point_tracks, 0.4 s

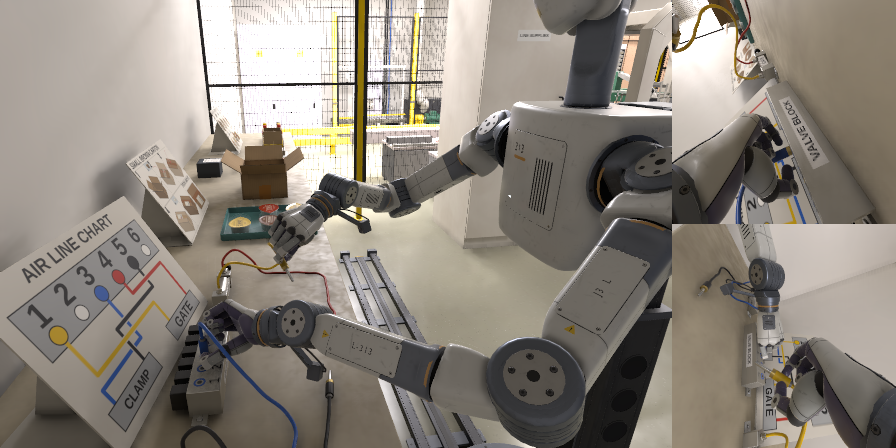R -122 80 877, -63 77 8, -17 -3 -99, 3, tips 20 33 107, 18 56 109, 6 45 63, -10 43 56, -22 42 51. L -237 221 733, -89 44 -8, 24 31 -92, 19, tips 17 -23 106, 17 -71 107, 6 -43 73, -10 -41 64, -21 -39 59. Base. Camera 525, -1 -93 -35
0: (312.1, 216.8, 0.867)
1: (277.7, 261.4, 0.889)
2: (274.4, 262.0, 0.866)
3: (0.020, 0.033, 0.107)
4: (0.018, 0.056, 0.109)
5: (0.006, 0.045, 0.063)
6: (-0.010, 0.043, 0.056)
7: (-0.022, 0.042, 0.051)
10: (260.8, 318.4, 0.743)
11: (197.3, 357.1, 0.716)
12: (198.6, 344.0, 0.751)
13: (0.017, -0.023, 0.106)
14: (0.017, -0.071, 0.107)
15: (0.006, -0.043, 0.073)
16: (-0.010, -0.041, 0.064)
17: (-0.021, -0.039, 0.059)
base: (0.000, 0.000, 0.000)

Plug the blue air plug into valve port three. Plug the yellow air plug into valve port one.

0: (312.0, 216.8, 0.867)
1: (277.5, 261.4, 0.887)
2: (274.5, 262.0, 0.868)
3: (0.019, 0.043, 0.102)
4: (0.020, 0.045, 0.102)
6: (-0.011, 0.043, 0.055)
10: (274.8, 307.7, 0.744)
11: (212.0, 346.2, 0.716)
12: (212.6, 333.4, 0.752)
15: (0.006, -0.044, 0.074)
16: (-0.010, -0.040, 0.066)
